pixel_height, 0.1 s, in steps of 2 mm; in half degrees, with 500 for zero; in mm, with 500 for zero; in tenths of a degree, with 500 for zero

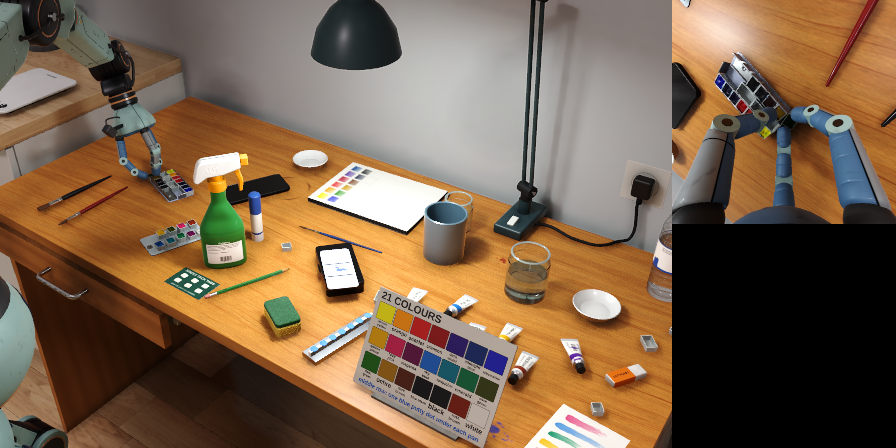R -422 841 1480, 29 91 -29, -65 41 64, 20, tips 0 -18 146, 16 9 147, -15 9 147. Base. Camera 1615, -1 56 83, 100 1 0

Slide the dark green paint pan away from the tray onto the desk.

R150170387500500500493t500504500i497498500m503498500 B500500500
